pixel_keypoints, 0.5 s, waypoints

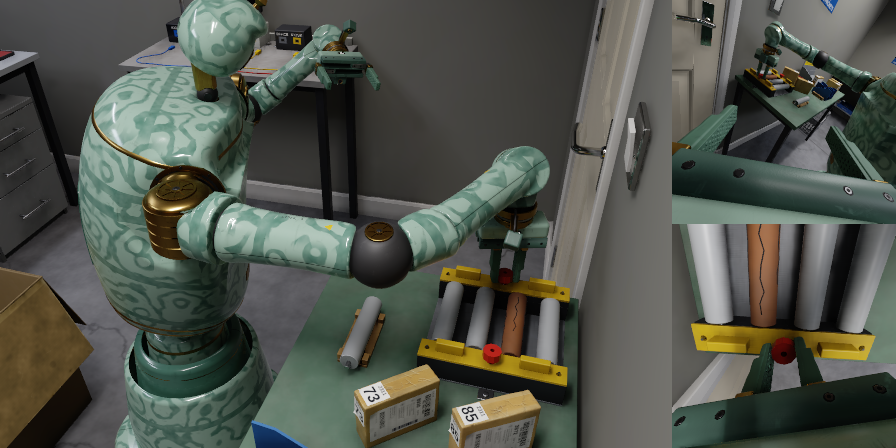R 300 89 1074, 4 83 56, -100 2 5, 26. L 39 -326 1409, 28 66 -70, -94 6 -32, 110. Base. Camera 760, -4 -83 -56

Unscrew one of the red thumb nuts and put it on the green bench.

R676490500670569507665579492 L501254500 B500500500
